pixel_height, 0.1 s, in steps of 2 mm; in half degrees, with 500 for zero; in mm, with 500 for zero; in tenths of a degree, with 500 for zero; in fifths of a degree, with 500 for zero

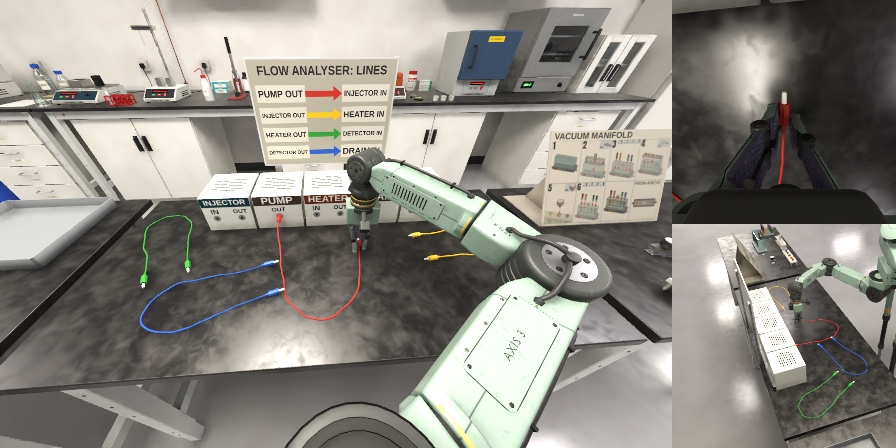R 68 463 476, 0 100 0, 100 0 -2, 12. Base. Head 14 39. Camera 1271, 0 63 78, 100 0 0

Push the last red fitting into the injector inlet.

R358243405501500500488 B500500500
